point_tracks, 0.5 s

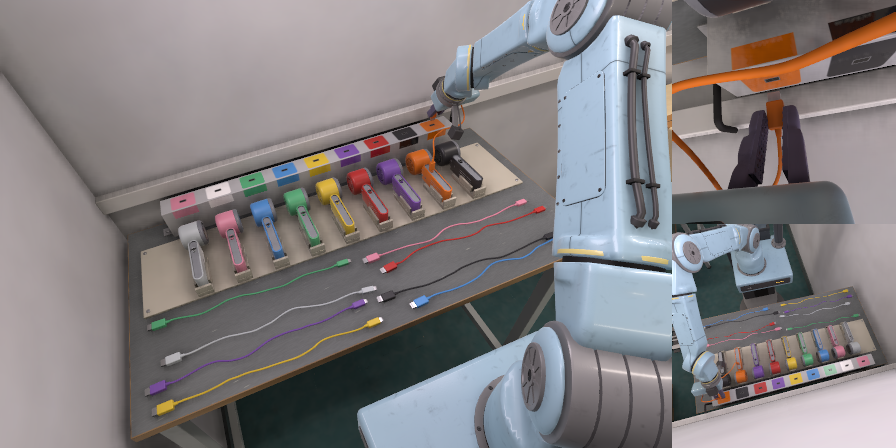R 242 -278 939, -16 16 97, -93 31 -21, 15. Base. Camera 640, -8 -67 -73
0: (455.2, 85.9, 0.822)
1: (438.6, 109.2, 0.942)
2: (426.4, 112.6, 0.935)
base: (0.000, 0.000, 0.000)

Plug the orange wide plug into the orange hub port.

0: (453.4, 91.2, 0.833)
1: (435.1, 114.5, 0.952)
2: (428.1, 116.6, 0.948)
